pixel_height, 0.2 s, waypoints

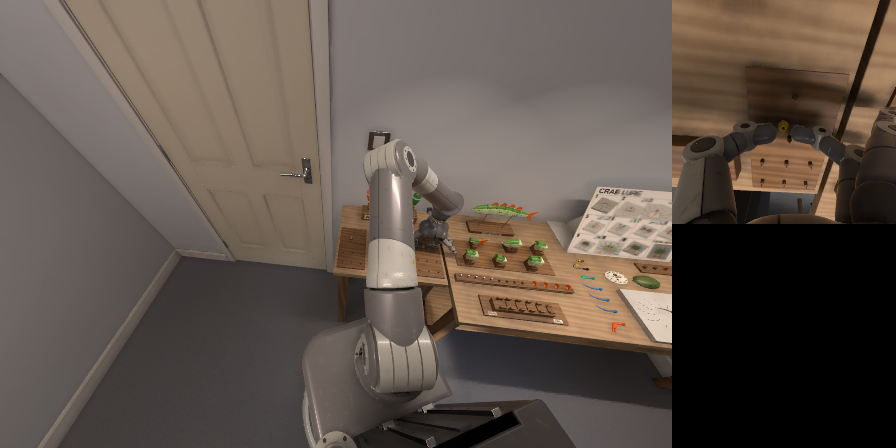R 400 848 574, 0 100 0, 100 0 -10, 16, tips 0 -21 157, 30 122 159, 0 19 160, -30 125 157. Camera 871, 0 77 64, 100 0 0

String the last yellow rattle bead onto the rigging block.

R422245015500500500501t500500500i500503498m500500500r500500499
